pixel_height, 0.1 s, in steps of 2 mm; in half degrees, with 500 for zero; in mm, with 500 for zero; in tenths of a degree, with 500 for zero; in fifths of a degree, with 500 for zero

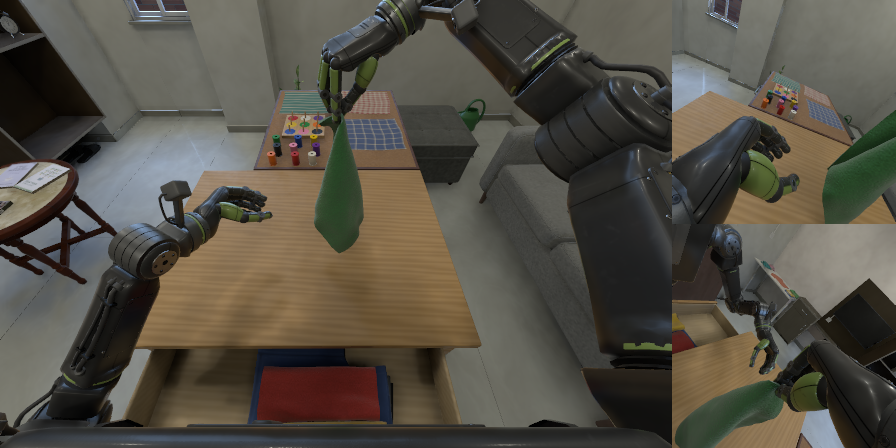R 3 204 418, -25 97 -4, -89 -24 -37, 0, tips 14 44 124, 22 51 126, 4 43 123, -13 47 122, -27 49 109. L -157 383 366, 78 51 36, 42 0 -91, 31, tips 15 -24 124, 21 -70 125, 4 -70 125, -12 -70 122, -28 -72 109. Base. Head 0 50. Camera 1332, 0 77 64, 100 0 0

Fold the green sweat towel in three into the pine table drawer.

R337113564500500500501t506534481i497479490m500494497r500500500l500500500 L262206475500500500499t500500500i500500500m500500500r500500500l500500500 B500500500
